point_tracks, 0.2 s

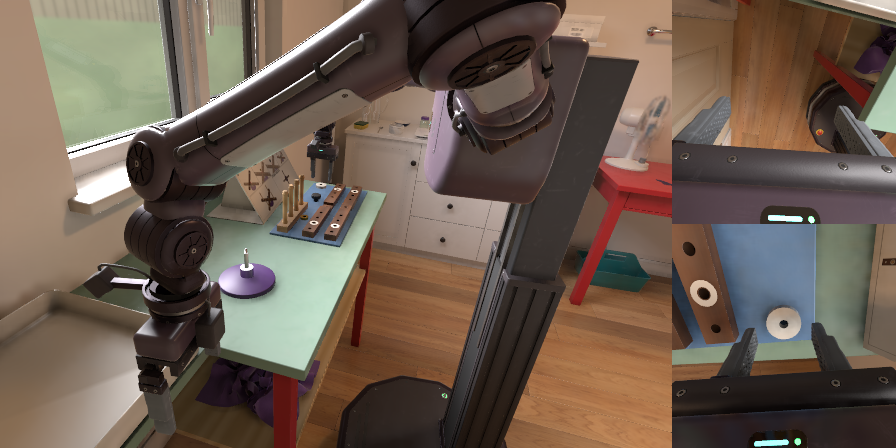R -56 -186 1499, -7 89 45, -97 -17 19, 57. L -184 200 493, -6 89 45, 16 -44 88, 110. Base. Camera 568, 7 -89 -45
0: (322.1, 144.3, 1.444)
1: (330.1, 176.2, 1.492)
2: (311.1, 173.3, 1.506)
10: (179.3, 305.0, 0.439)
11: (212.8, 343.6, 0.550)
12: (161.8, 426.1, 0.435)
base: (0.000, 0.000, 0.000)

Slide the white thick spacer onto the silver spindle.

0: (321.9, 150.0, 1.455)
1: (329.7, 181.5, 1.502)
2: (310.9, 178.6, 1.516)
10: (179.0, 305.1, 0.438)
11: (212.8, 343.6, 0.550)
12: (161.8, 426.2, 0.435)
